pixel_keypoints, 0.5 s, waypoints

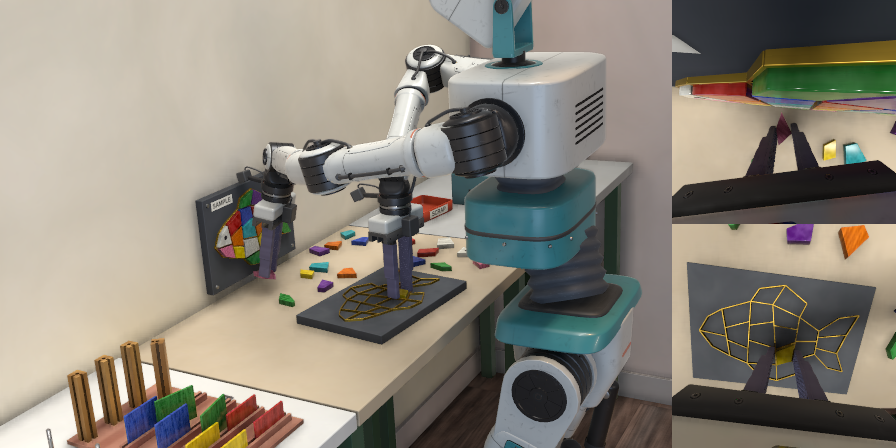R 131 132 1919, 7 95 30, 63 -28 73, 35. L -150 98 2061, -13 92 36, 32 -31 90, 26. Base. Camera 751, -8 -95 -30

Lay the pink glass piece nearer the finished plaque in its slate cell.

R559508500553599497572583502 L436487500434557498427567501 B500500500
